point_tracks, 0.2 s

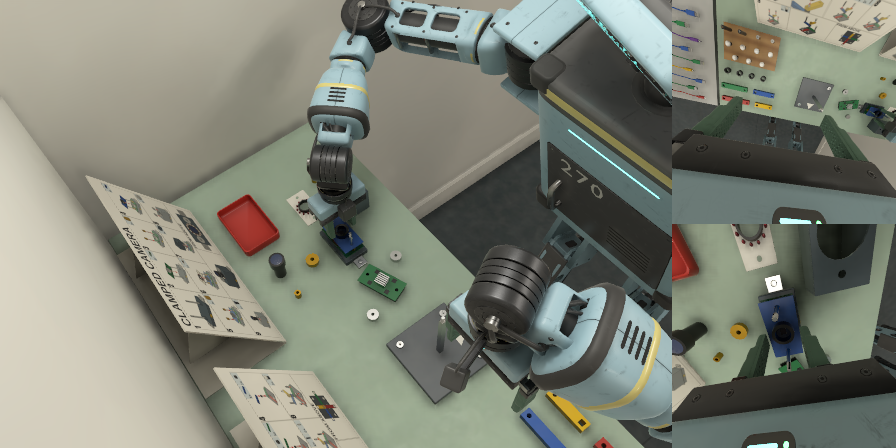R 11 3 1366, 9 55 83, 81 -53 26, 44. L 194 183 825, 9 55 83, -58 -64 50, 110. Base. Camera 1208, -9 -55 -83
0: (334.9, 191.2, 1.267)
1: (328.1, 232.5, 1.358)
2: (352.2, 216.7, 1.375)
10: (496.4, 325.7, 0.726)
11: (451.6, 328.4, 0.858)
12: (522.2, 404.6, 0.793)
base: (0.000, 0.000, 0.000)

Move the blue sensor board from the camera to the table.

0: (335.4, 194.5, 1.277)
1: (328.6, 235.4, 1.368)
2: (352.5, 219.8, 1.384)
10: (496.6, 325.3, 0.726)
11: (451.8, 328.0, 0.858)
12: (522.4, 404.2, 0.793)
